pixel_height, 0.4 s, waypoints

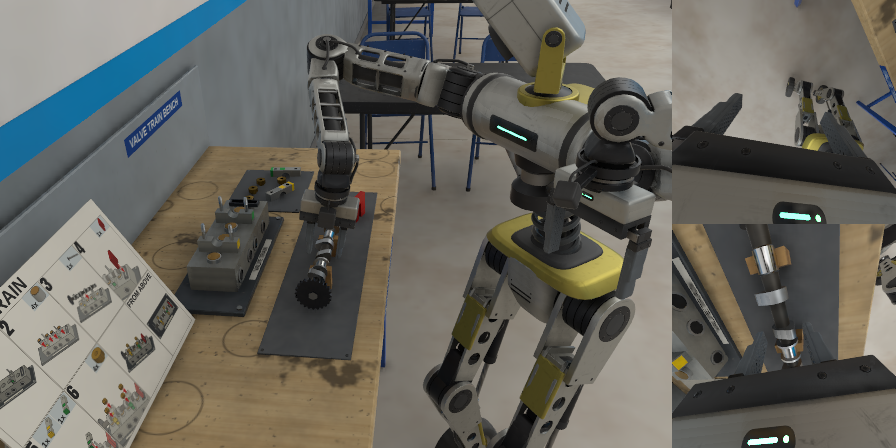R -48 675 1057, -15 99 2, 98 16 -13, 51. L 309 453 654, 0 100 0, -46 0 89, 110. Base. Camera 745, -2 50 86, 100 4 0

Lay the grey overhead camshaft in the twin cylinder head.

R323256049500500499500 L585263292 B500500500
